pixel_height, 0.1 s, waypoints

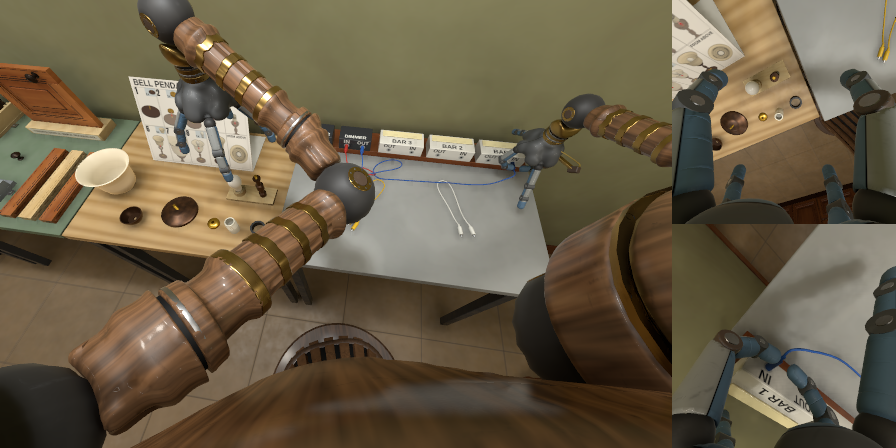R 628 743 617, 3 99 16, -99 0 15, 19, tips 0 -19 163, 145 0 158, 0 20 163, -146 0 157. L -279 510 515, 0 100 0, 98 0 18, 195, tips 0 110 179, 110 0 179, 0 -110 179, -110 0 179. Base. Camera 797, 0 88 47, 100 0 0

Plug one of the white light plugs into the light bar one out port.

R521165088500500500501t500500500i501500499m500500500r500500500 L227141287500500500500 B500500500
